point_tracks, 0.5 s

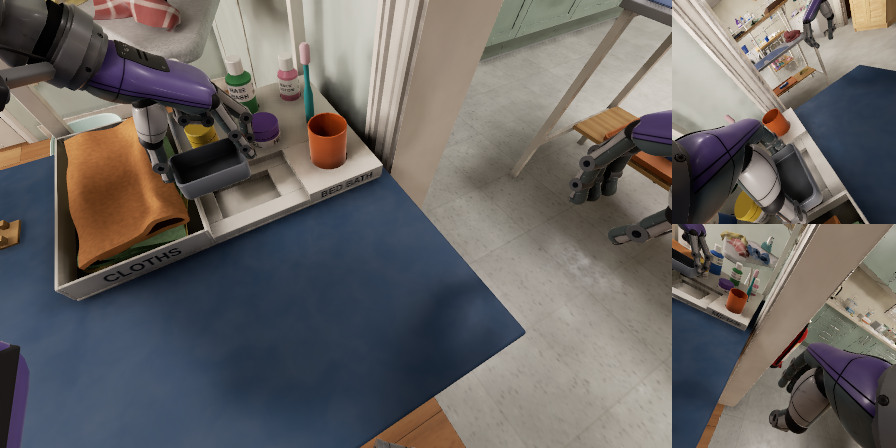R 264 -13 290, 0 56 83, -22 -81 54, 34, tips 15 22 124, 21 71 126, 4 71 125, -12 72 122. L -160 -81 366, 0 56 83, -87 40 -28, 83, tips 16 2 125, 23 -98 127, 6 -95 125, -10 -43 56. Base. Head 8 56. Camera 355, 0 -56 -83
0: (744.0, 99.7, 0.190)
1: (624.0, 232.7, 0.275)
2: (584.9, 189.6, 0.305)
3: (0.015, 0.022, 0.124)
4: (0.021, 0.071, 0.126)
5: (0.004, 0.071, 0.125)
6: (-0.012, 0.072, 0.122)
10: (159.2, 59.2, 0.267)
11: (163.9, 172.5, 0.352)
12: (246.1, 144.2, 0.381)
13: (0.016, 0.002, 0.125)
14: (0.023, -0.098, 0.127)
15: (0.006, -0.095, 0.125)
16: (-0.010, -0.043, 0.056)
base: (0.000, 0.000, 0.000)
head: (0.138, 0.978)

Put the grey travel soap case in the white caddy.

0: (744.4, 99.7, 0.190)
1: (624.0, 232.7, 0.275)
2: (584.9, 189.6, 0.305)
3: (0.015, 0.022, 0.125)
5: (0.004, 0.072, 0.126)
6: (-0.012, 0.071, 0.122)
10: (201.7, 82.9, 0.297)
11: (202.9, 179.3, 0.385)
12: (266.4, 157.1, 0.407)
13: (0.015, -0.011, 0.126)
14: (0.023, -0.095, 0.128)
15: (0.006, -0.086, 0.125)
head: (0.138, 0.975)
